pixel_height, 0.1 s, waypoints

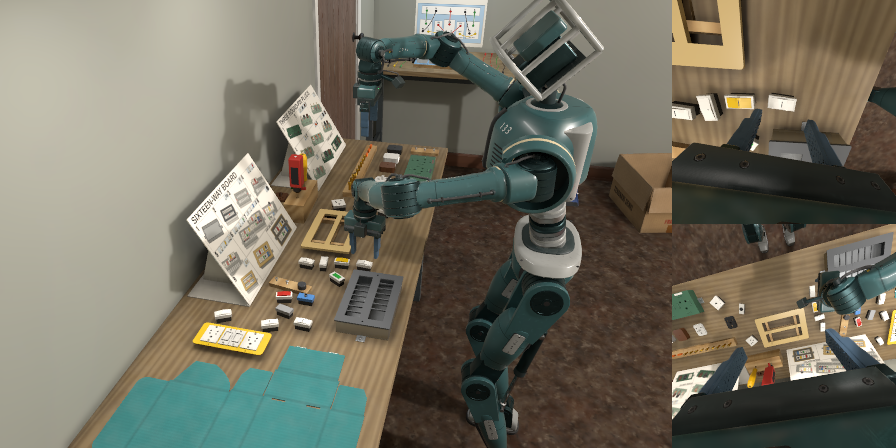R 85 629 1542, 0 100 0, -26 0 -97, 110. L 70 972 1402, 1 100 0, 92 -1 -39, 60. Base. Camera 1047, -1 53 85, 100 2 0

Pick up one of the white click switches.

R368123418 L363250073500493500500 B500500500
